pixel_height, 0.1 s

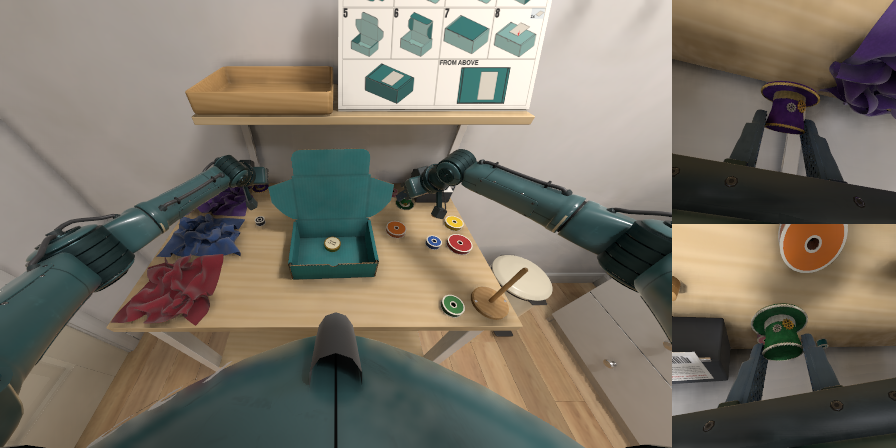R 215 429 539, -21 80 56, -93 2 -38, 37. L -260 434 630, -2 64 77, -100 0 -3, 37. Base. Head 0 46. Camera 528, 0 72 70, 100 0 0

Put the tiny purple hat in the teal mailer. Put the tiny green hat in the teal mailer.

R419202106500500501498 L257178094500500500498 B500500500 E500500
